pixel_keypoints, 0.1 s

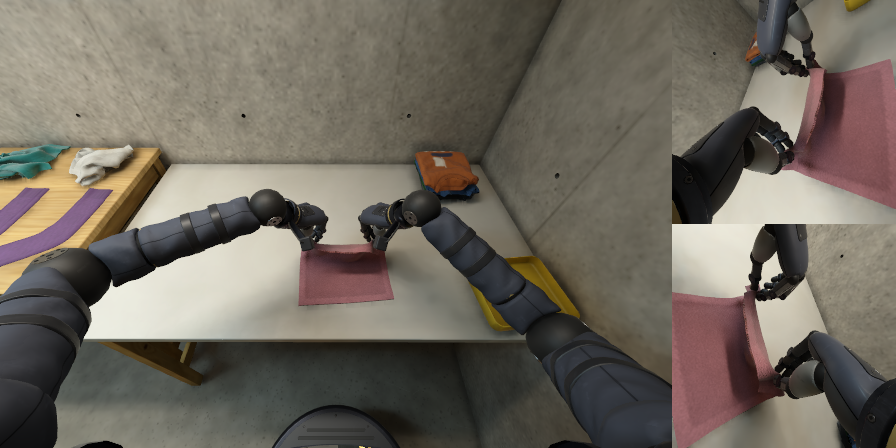R 98 39 709, 9 59 80, -72 -52 46, 1, tips 15 35 125, 21 53 126, 4 50 126, -12 47 122, -28 49 110. L -62 40 707, -8 59 80, -74 50 -44, 3, tips 15 -36 125, 21 -55 126, 4 -54 125, -13 -49 121, -28 -50 109. Base. Head 0 49. Camera 668, 0 -66 -75

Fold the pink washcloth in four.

R535486524536528524532524518t500503499i500497499m500500500r500501500l500501500 L477488500474531502479526498t501497499i500502500m500500501r500499500l500500500 B500500500
